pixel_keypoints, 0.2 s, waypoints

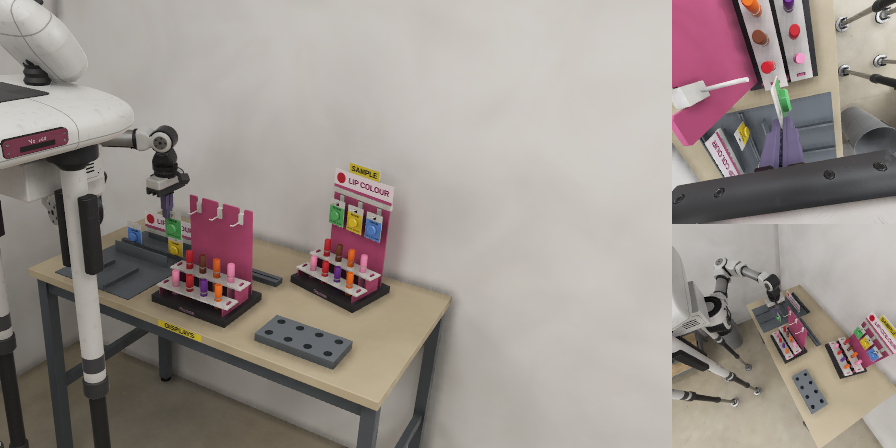R -489 -31 1786, -7 90 42, -45 35 -82, 1. Base. Camera 948, 8 -92 -39

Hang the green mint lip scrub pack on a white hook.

R336423484340481483337483487 B500500500
